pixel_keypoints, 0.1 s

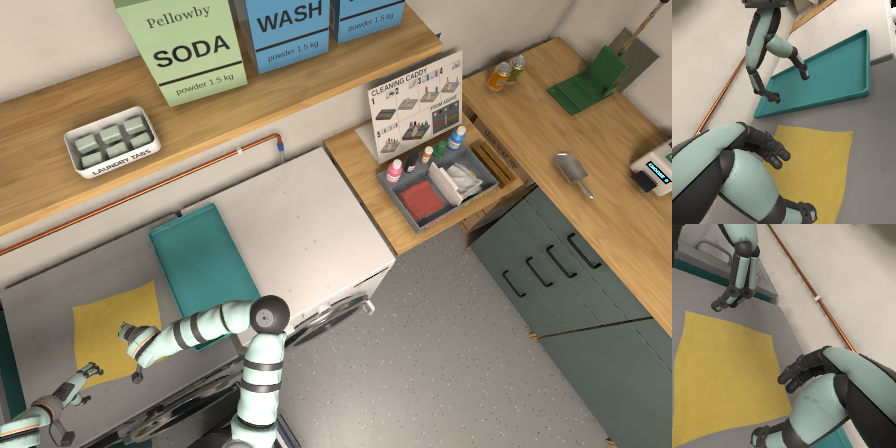R -537 313 996, -10 37 93, -89 -45 8, 50, tips 13 8 104, 18 70 105, 3 71 105. L -634 421 943, -4 40 92, -19 90 -40, 49, tips 13 -8 104, 18 -70 106, 4 -70 105. Base. Camera 1234, 4 -39 -92

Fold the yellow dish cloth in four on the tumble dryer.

R283659507311674505295655508t500500500i500500500m500500500 L220729511246753509255705512t500500500i500500500m500500500 B500500500
